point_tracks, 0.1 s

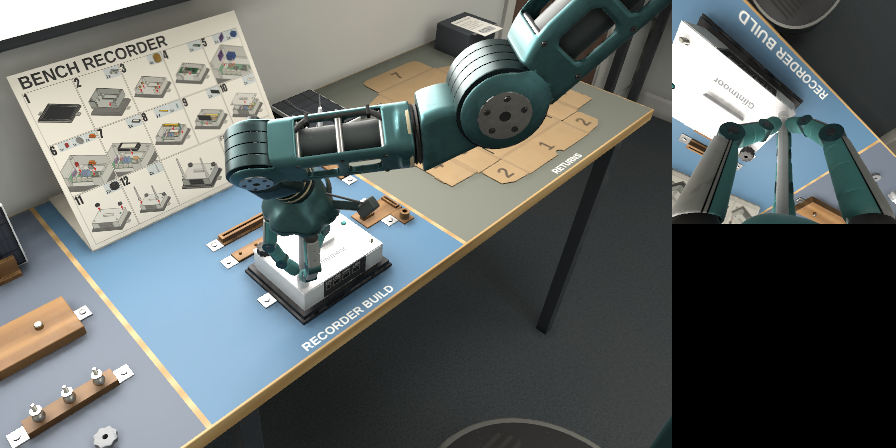R -49 62 846, 0 76 65, -59 52 -61, 5, tips 0 -12 152, 9 5 152, -9 5 152. Base. Camera 1486, 1 -76 -65
0: (298.0, 200.7, 0.768)
1: (306.6, 261.1, 0.854)
2: (295.4, 271.1, 0.839)
3: (0.000, -0.012, 0.152)
4: (0.009, 0.005, 0.152)
5: (-0.009, 0.005, 0.152)
base: (0.000, 0.000, 0.000)

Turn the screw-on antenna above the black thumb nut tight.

0: (298.5, 200.6, 0.769)
1: (307.9, 264.2, 0.850)
2: (294.9, 268.1, 0.843)
3: (0.000, -0.002, 0.146)
4: (-0.004, -0.003, 0.143)
5: (0.004, -0.003, 0.143)
